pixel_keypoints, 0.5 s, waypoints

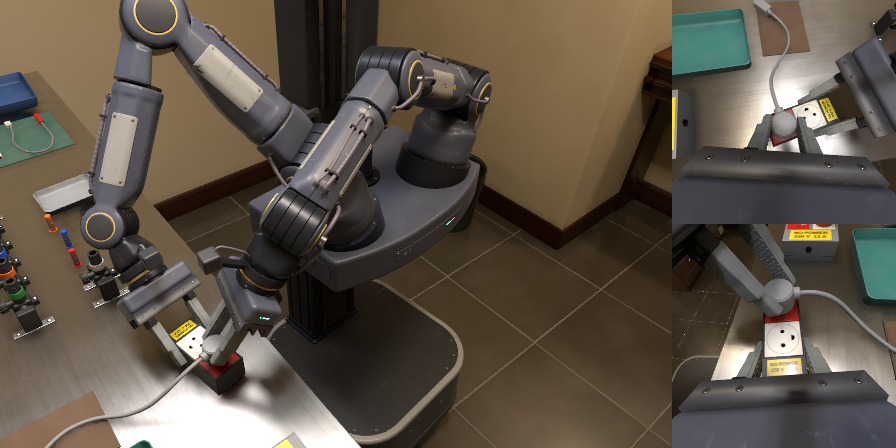R -216 187 843, 56 83 7, -65 48 -59, 52. L -171 173 785, -52 79 33, -42 -57 71, 35. Camera 702, 0 -77 -64

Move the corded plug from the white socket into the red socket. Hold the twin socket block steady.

R316587504377664501344700509 L422606523382689509386703541
